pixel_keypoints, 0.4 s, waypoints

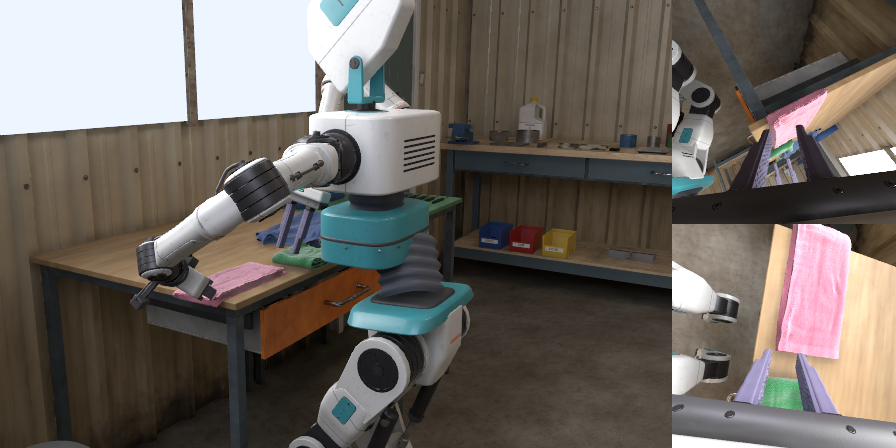R -125 59 1726, -30 95 8, -83 -31 46, 37. L -296 141 1460, 14 29 95, -85 -45 27, 38. Base. Camera 1303, 0 -98 -22

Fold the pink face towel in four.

R466455505462525505442513507 L333577491346586492371598490 B500500500
